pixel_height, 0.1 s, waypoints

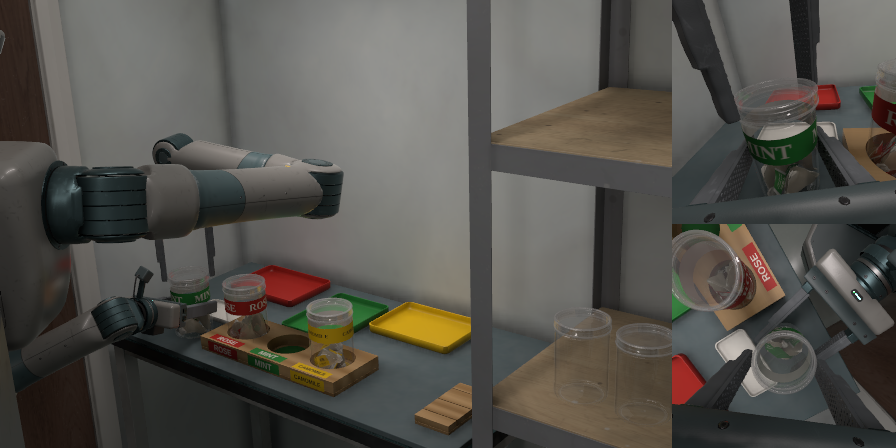R -353 723 1903, 0 100 0, -98 0 -18, 87. L -348 800 1912, 44 27 85, 89 0 -46, 79. Base. Camera 871, -2 32 95, 100 6 0

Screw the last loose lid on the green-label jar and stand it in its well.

R187274142500586500478 L194303071500499500486 B500500500
